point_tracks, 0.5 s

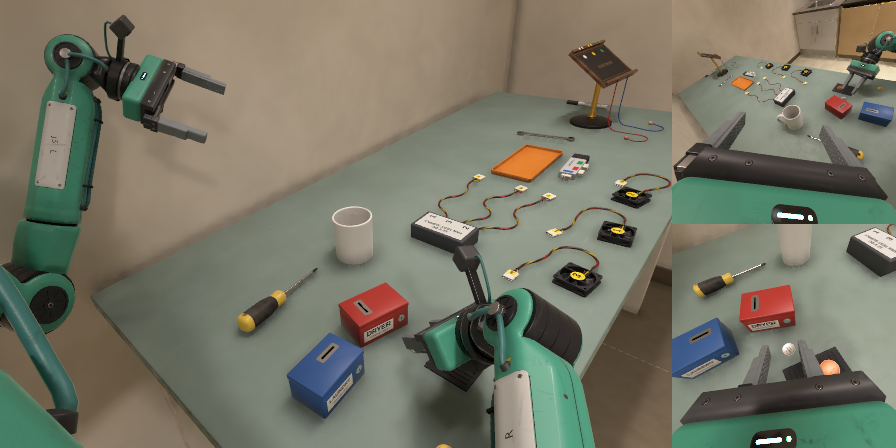R 130 161 629, -34 24 91, 86 -32 40, 41. L -214 -192 725, 93 29 24, -11 83 -55, 110. Camera 1320, -8 -86 -51
0: (475.4, 332.3, 0.520)
1: (407.0, 342.1, 0.617)
2: (439.3, 324.5, 0.641)
10: (134.2, 83.5, 0.696)
11: (197.0, 136.9, 0.689)
12: (218.1, 84.4, 0.761)

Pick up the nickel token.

0: (470.0, 332.3, 0.533)
1: (404.9, 341.4, 0.630)
2: (434.6, 325.3, 0.653)
10: (134.2, 83.6, 0.696)
11: (197.1, 136.9, 0.689)
12: (218.2, 84.4, 0.761)
